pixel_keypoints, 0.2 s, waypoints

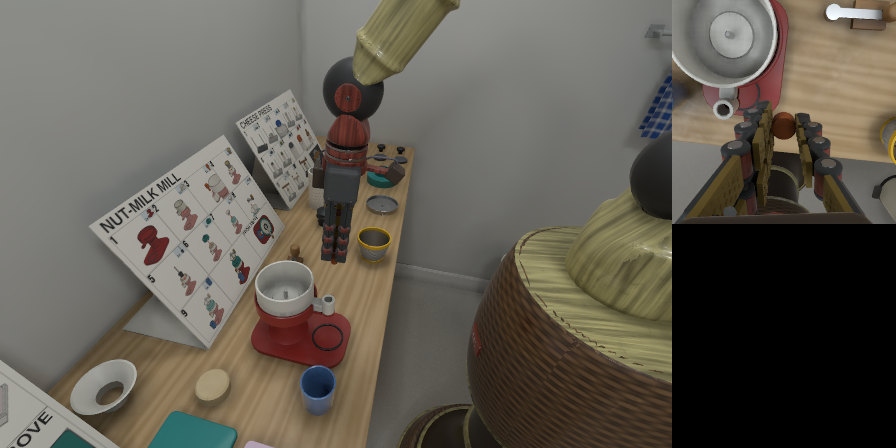R -2 42 613, -9 80 59, 9 -59 81, 20. Base. Camera 574, 3 -82 -57

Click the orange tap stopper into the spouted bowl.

R503477429495572441498555429
